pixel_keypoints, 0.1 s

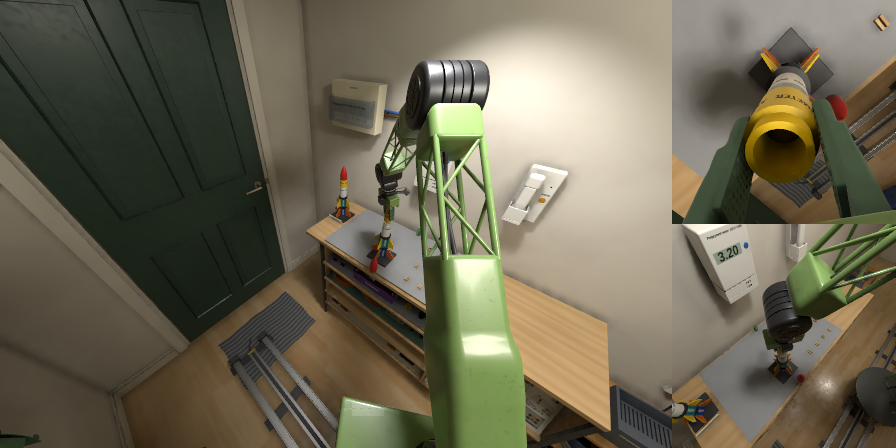R 252 -35 1069, 16 73 66, 30 60 -74, 41. Base. Camera 931, 0 -78 -63

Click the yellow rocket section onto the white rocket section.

R551459502549485497553493507 B500500500
